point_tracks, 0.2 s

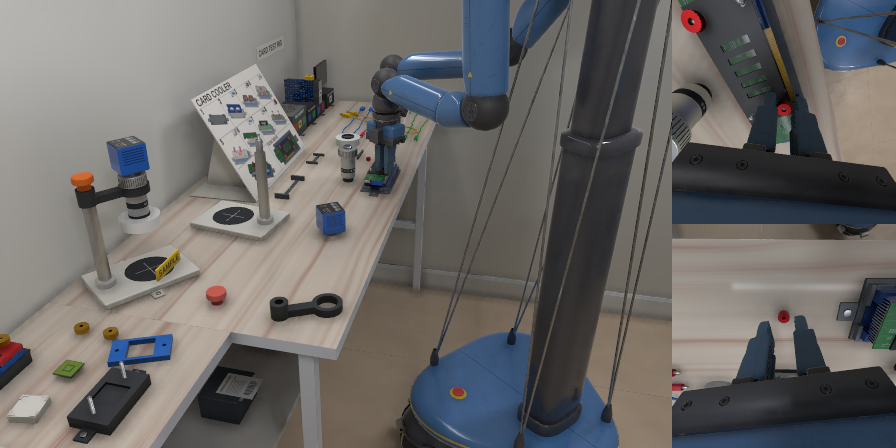R 167 -244 1783, 3 89 45, -8 45 -89, 24. L 130 -152 1583, 2 89 45, 69 31 -65, 19. Base. Camera 646, -2 -89 -45
0: (391.3, 102.8, 1.728)
1: (390.6, 139.6, 1.803)
2: (390.6, 144.5, 1.763)
10: (384.6, 122.4, 1.528)
11: (389.3, 167.8, 1.570)
12: (378.5, 164.1, 1.595)
base: (0.000, 0.000, 0.000)

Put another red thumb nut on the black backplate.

0: (391.2, 102.8, 1.728)
1: (390.5, 139.6, 1.802)
2: (390.6, 144.5, 1.763)
10: (384.4, 122.4, 1.529)
11: (386.5, 166.9, 1.577)
12: (380.9, 165.0, 1.590)
